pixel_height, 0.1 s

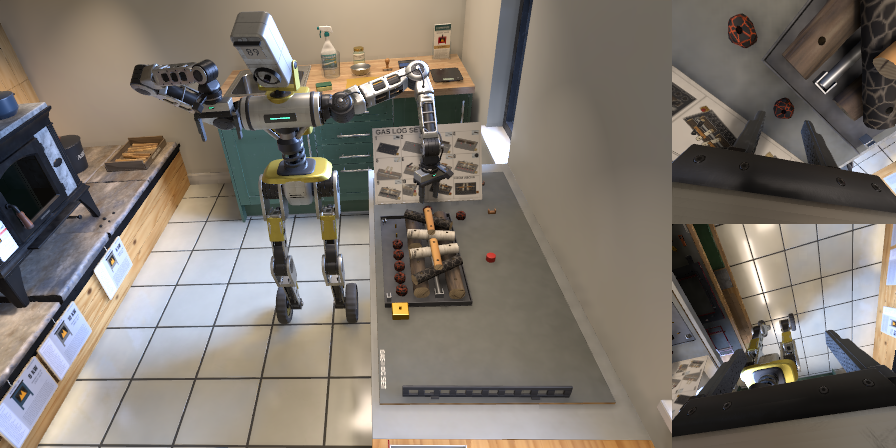R -428 606 1338, 0 100 0, -100 0 6, 110. L 266 954 1409, 0 100 0, -89 0 -46, 51. Base. Camera 1037, -5 60 80, 100 9 0

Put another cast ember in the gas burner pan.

R221135431 L428197079500500500500
